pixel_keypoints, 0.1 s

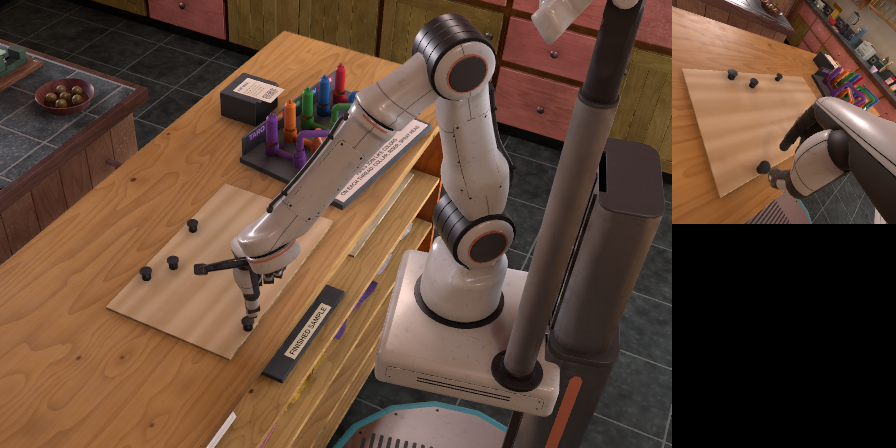R -166 144 1582, -4 76 65, -20 -64 74, 20, tips 21 38 177, 22 96 178, 9 62 105, -14 57 94, -30 55 84. Base. Camera 1234, 5 -75 -65

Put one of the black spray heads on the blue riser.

R410555503413634503411615501t500500500i500500500m500500500r500500500l501501499 B500500500
